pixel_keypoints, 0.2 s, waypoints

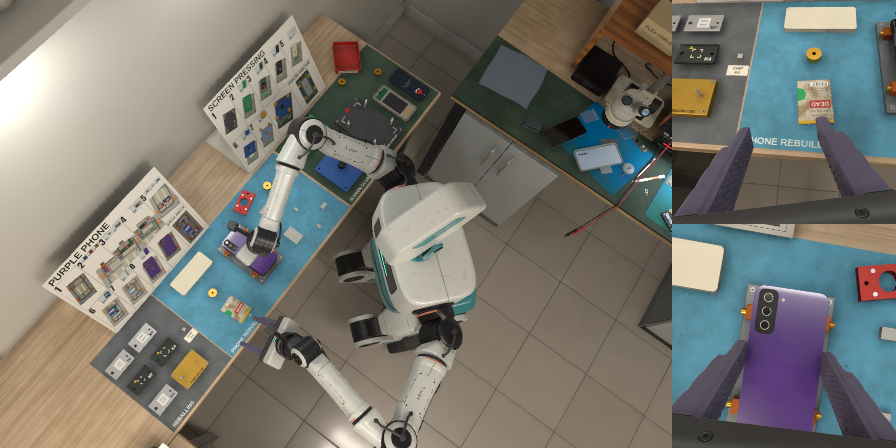R -271 72 1699, -32 12 94, 58 -76 29, 76. L -240 308 1579, -64 -4 76, 41 -86 31, 67. Base. Camera 2499, 8 -30 -95

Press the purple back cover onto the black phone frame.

R418530503402551504420519502 L439672500 B500500500
